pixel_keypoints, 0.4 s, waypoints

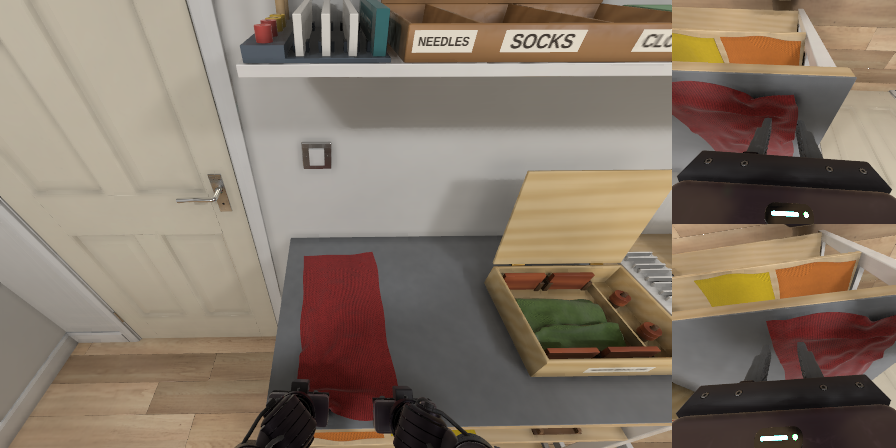R 126 388 609, 0 36 93, -100 -1 1, 38. L -68 380 618, 2 35 94, -100 -3 3, 35. Base. Head 0 42. Camera 1548, 0 -74 -67

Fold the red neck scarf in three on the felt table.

R563793548565771538539771538 L470786541463764532488765534 B500500500
